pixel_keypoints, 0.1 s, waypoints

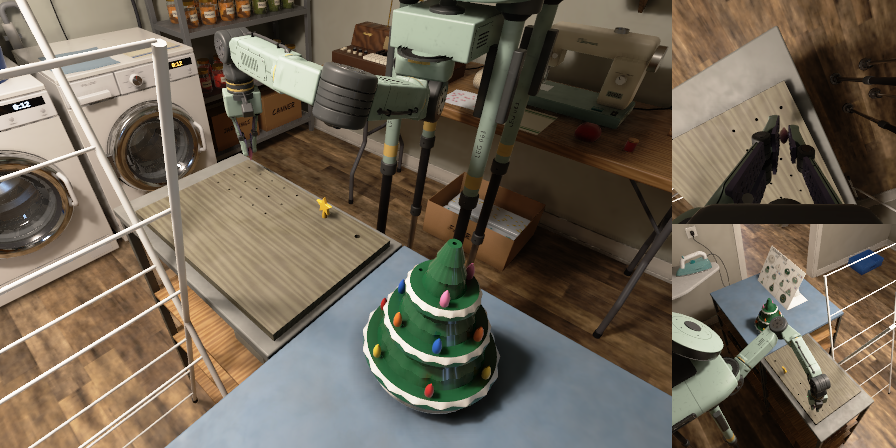R -226 -203 1029, -1 77 63, 94 -21 27, 11. Base. Camera 591, 1 -77 -63

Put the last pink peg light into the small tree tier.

R409310471412379474420378472 B500500500
